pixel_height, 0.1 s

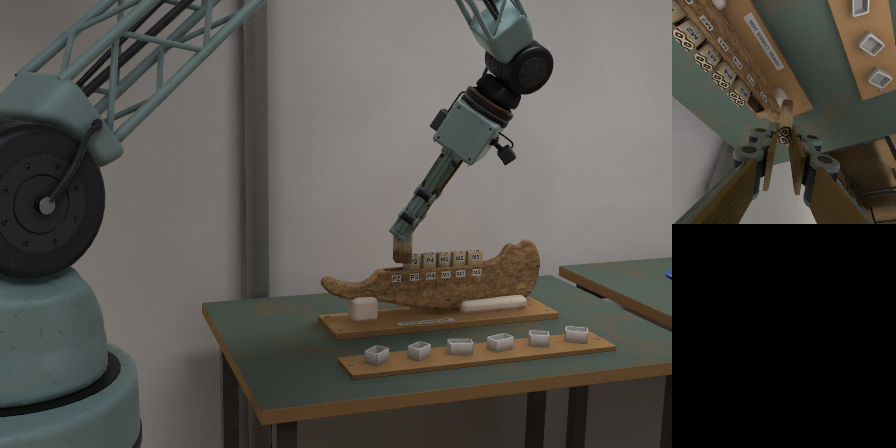R 125 312 1498, -51 84 17, -32 -1 -95, 15. Base. Camera 516, 0 20 98, 100 -1 0

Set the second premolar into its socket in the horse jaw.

R401220207501473500485 B500500500
